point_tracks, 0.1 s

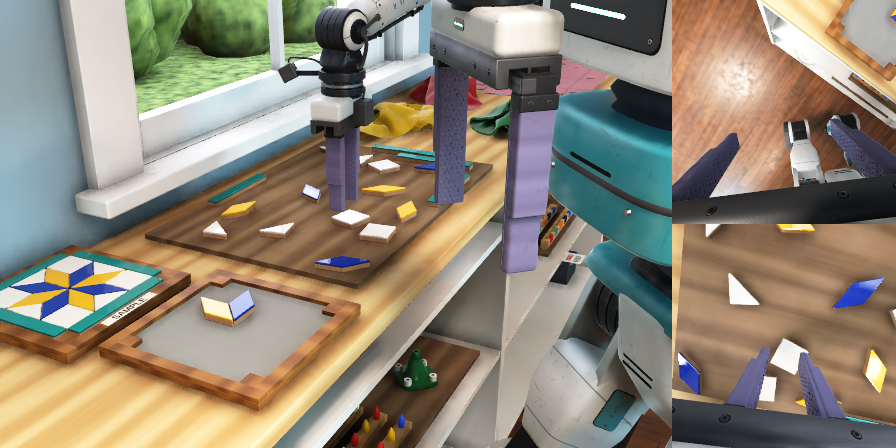R 12 -42 1203, 2 92 38, 41 -35 84, 41. L 114 -5 605, 2 92 39, -22 -37 90, 128. Base. Camera 485, -2 -92 -39
0: (341.7, 122.0, 1.157)
1: (334.9, 202.8, 1.177)
2: (350.4, 190.2, 1.228)
10: (487.7, 65.5, 0.558)
11: (446.4, 186.3, 0.672)
12: (520.9, 256.0, 0.538)
base: (0.000, 0.000, 0.000)

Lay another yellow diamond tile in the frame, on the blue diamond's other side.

0: (357.6, 114.2, 1.197)
1: (351.5, 192.5, 1.218)
2: (365.3, 180.2, 1.269)
10: (487.2, 65.6, 0.559)
11: (446.0, 186.5, 0.672)
12: (520.4, 256.0, 0.539)
